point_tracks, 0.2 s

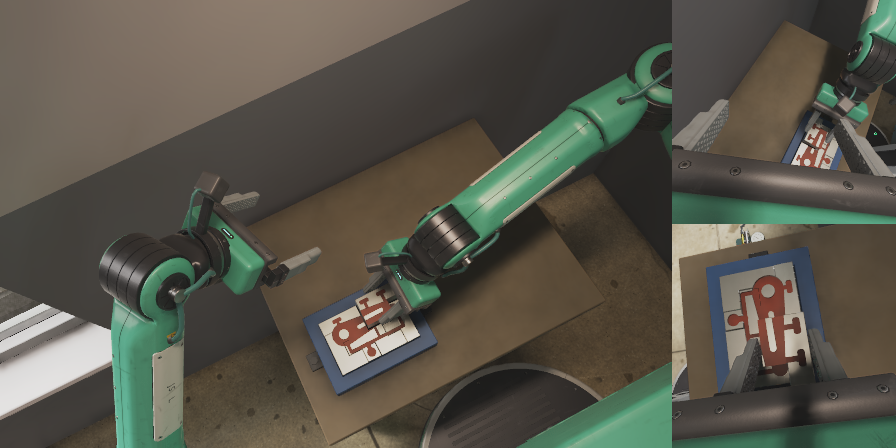R 74 135 910, -41 56 72, -43 -82 39, 50. L -75 5 703, 56 -23 80, 71 62 -33, 110. Camera 981, -10 -38 -92
0: (413.9, 266.3, 0.824)
1: (387.1, 319.1, 0.897)
2: (368.5, 283.8, 0.924)
10: (211.2, 251.0, 0.607)
11: (312.9, 258.0, 0.682)
12: (246.4, 197.2, 0.724)

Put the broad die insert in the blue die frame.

0: (414.2, 267.1, 0.825)
1: (385.7, 316.7, 0.900)
2: (370.2, 287.2, 0.922)
10: (211.4, 251.1, 0.607)
11: (313.0, 258.1, 0.682)
12: (246.5, 197.3, 0.724)
